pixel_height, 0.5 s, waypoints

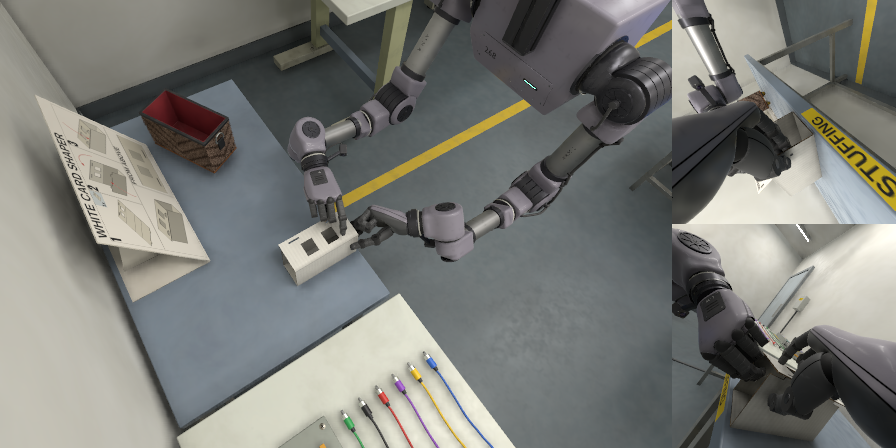R 29 855 472, 17 79 -59, 22 -61 -76, 26, tips 15 20 124, 23 80 125, 5 44 67, -12 41 60, -27 39 54. L 73 886 438, -78 30 -55, 54 -13 -83, 0, tips 10 -41 123, 21 -54 125, 5 -52 124, -12 -43 56, -28 -40 51. Base. Camera 935, 3 87 48, 100 -4 0

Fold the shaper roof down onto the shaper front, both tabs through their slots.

R334225076494500497494t500502500i499492499m500500500r500500500l500500500 L354245042500500498500t507476489i499514494m500510495r500501500l500501500 B500500500
